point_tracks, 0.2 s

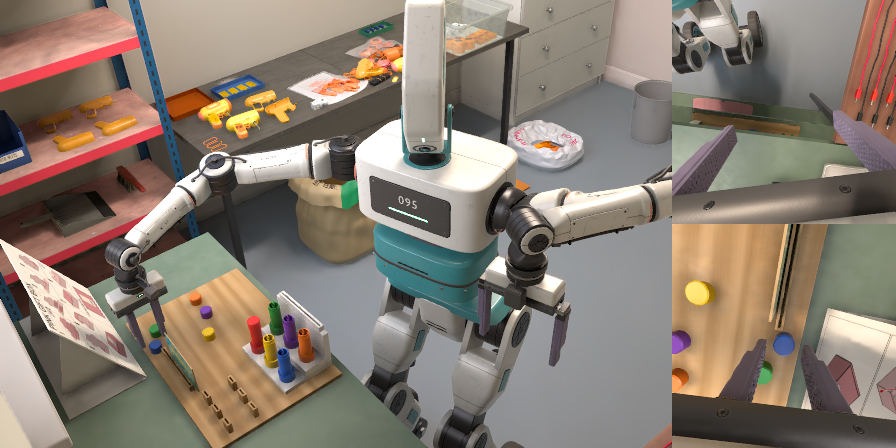R -451 275 1713, 9 80 59, -78 43 -45, 47. L 338 218 1295, 9 80 60, 79 31 -53, 128. Base. Camera 1259, -9 -80 -60
0: (138.2, 299.3, 1.641)
1: (163.1, 328.5, 1.728)
2: (138.6, 342.1, 1.698)
10: (522.3, 293.1, 1.223)
11: (555.7, 357.6, 1.255)
12: (481.7, 325.4, 1.334)
base: (0.000, 0.000, 0.000)

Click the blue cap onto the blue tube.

0: (139.0, 300.4, 1.644)
1: (163.5, 329.7, 1.730)
2: (139.0, 343.1, 1.700)
10: (522.3, 293.3, 1.223)
11: (555.8, 357.7, 1.255)
12: (481.7, 325.6, 1.334)
